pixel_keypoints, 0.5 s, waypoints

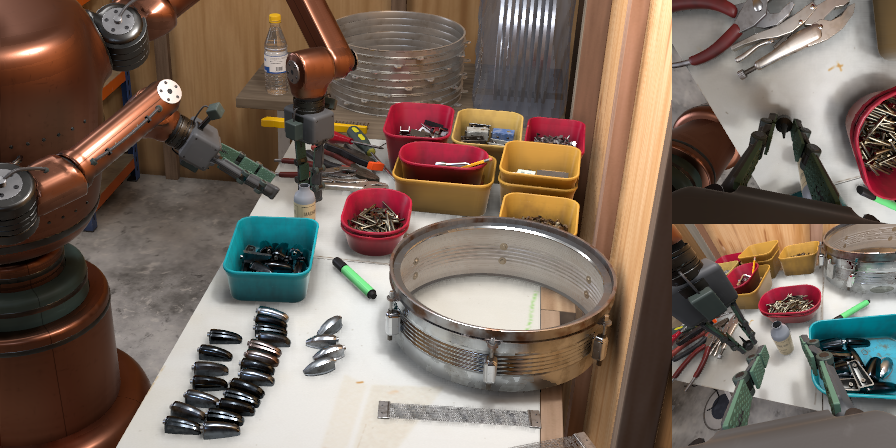R -138 -83 1886, 80 45 40, 17 46 -87, 57. L -55 -72 2033, 0 88 47, 68 35 -65, 27. Camera 941, 0 -88 -47

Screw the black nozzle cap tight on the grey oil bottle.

R404410527456442520454469517 L470299460475384466467381456
